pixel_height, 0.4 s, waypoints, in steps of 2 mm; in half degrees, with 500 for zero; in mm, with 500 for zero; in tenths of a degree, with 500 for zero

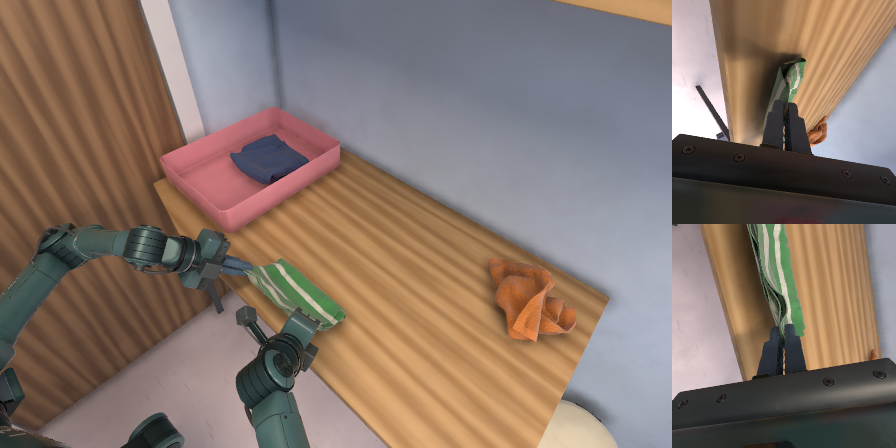R -50 631 335, 17 66 73, 50 -70 51, 4. L -187 630 466, 66 69 29, 50 -70 52, 4. Base. Camera 1475, 1 72 69, 100 -2 0

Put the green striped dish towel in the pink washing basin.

R303324423501499499498 L243267424500500500498 B500500500
